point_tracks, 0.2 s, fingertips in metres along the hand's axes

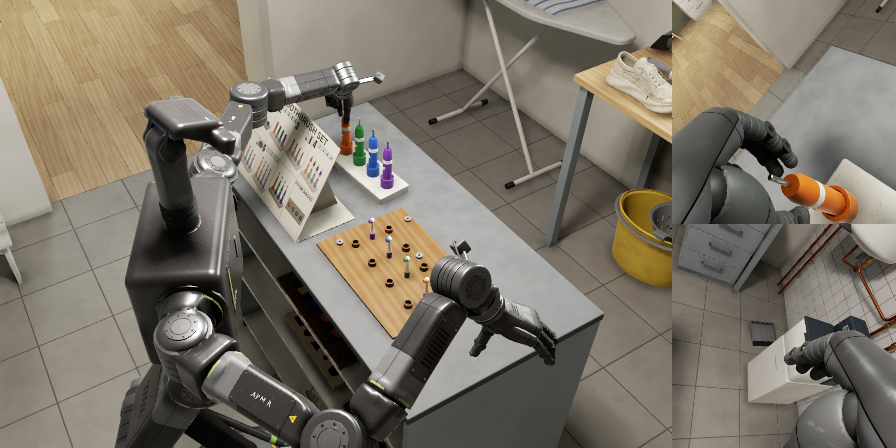R 298 215 1240, 3 74 68, 100 -5 1, 96, tips 15 -12 123, 21 106 124, 4 106 125, -13 107 122, -28 104 102. L 27 -324 2165, 5 74 67, 18 66 -73, 33, tips 15 -23 125, 24 -71 126, 6 -70 126, -10 -40 58, -22 -41 53. Base. Camera 1398, -3 -73 -68
0: (518.7, 301.9, 1.159)
1: (475.0, 349.8, 1.240)
2: (542.2, 346.3, 1.241)
3 thumb: (0.015, -0.012, 0.123)
4 index: (0.021, 0.106, 0.124)
5 middle: (0.004, 0.106, 0.125)
6 ring: (-0.013, 0.107, 0.122)
7 little: (-0.028, 0.104, 0.102)
10: (342.3, 80.3, 2.084)
11: (345.5, 120.0, 2.146)
12: (342.2, 110.3, 2.184)
13 thumb: (0.015, -0.023, 0.125)
14 index: (0.024, -0.071, 0.126)
15 middle: (0.006, -0.070, 0.126)
16 ring: (-0.010, -0.040, 0.058)
17 little: (-0.022, -0.041, 0.053)
base: (0.000, 0.000, 0.000)

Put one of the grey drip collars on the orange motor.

0: (518.6, 301.9, 1.159)
1: (474.9, 349.8, 1.239)
2: (542.1, 346.2, 1.241)
10: (342.0, 71.3, 2.065)
11: (345.3, 111.8, 2.126)
12: (341.9, 101.9, 2.165)
13 thumb: (0.015, -0.022, 0.125)
15 middle: (0.006, -0.071, 0.126)
16 ring: (-0.010, -0.041, 0.062)
17 little: (-0.021, -0.039, 0.057)
